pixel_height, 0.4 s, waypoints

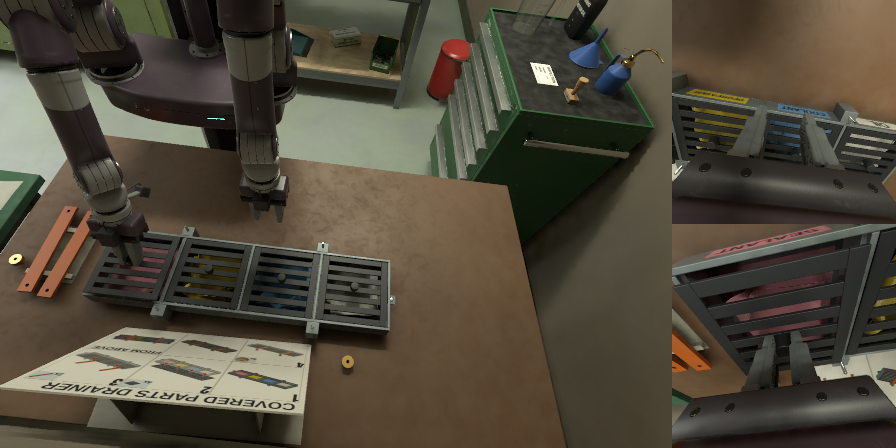R -411 737 343, -3 95 -32, 100 0 -9, 19. L -103 672 439, 0 100 0, 100 0 -9, 42. Base. Camera 812, 7 85 53, 100 -8 0

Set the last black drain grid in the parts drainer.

R132256074500500500490 L268213140
